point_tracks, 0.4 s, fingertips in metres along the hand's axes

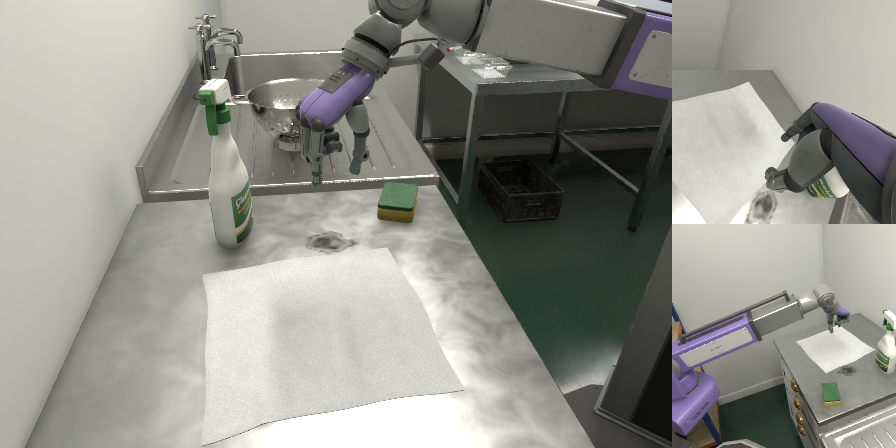R -2 -71 678, 4 85 53, -84 31 -44, 25, tips 15 15 122, 15 75 123, 6 36 87, -9 31 78, -19 32 71. Camera 1379, -1 -85 -52
0: (330.0, 81.1, 0.614)
1: (347.7, 165.9, 0.688)
2: (319.1, 174.8, 0.668)
3 thumb: (0.015, 0.015, 0.122)
4 index: (0.015, 0.075, 0.123)
5 middle: (0.006, 0.036, 0.087)
6 ring: (-0.009, 0.031, 0.078)
7 little: (-0.019, 0.032, 0.071)

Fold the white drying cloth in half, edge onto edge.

0: (276.4, 148.6, 0.594)
1: (297.4, 230.9, 0.663)
2: (272.1, 236.8, 0.653)
3 thumb: (0.016, 0.025, 0.120)
4 index: (0.016, 0.060, 0.121)
5 middle: (0.006, 0.036, 0.085)
6 ring: (-0.009, 0.031, 0.076)
7 little: (-0.018, 0.032, 0.069)
